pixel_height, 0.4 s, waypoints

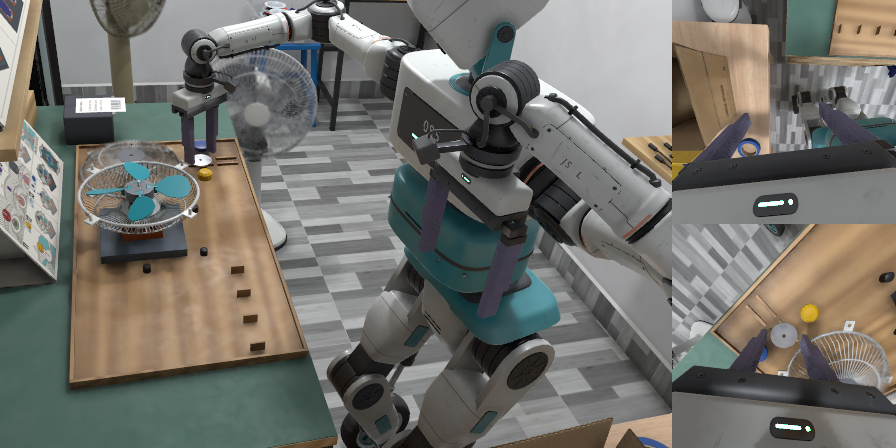R -233 826 1403, 0 100 0, -56 0 -83, 62. L 218 558 696, 0 100 0, -45 0 89, 128. Base. Camera 865, 6 58 81, 99 -10 0

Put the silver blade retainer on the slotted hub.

R200156028500500500500 B500500500
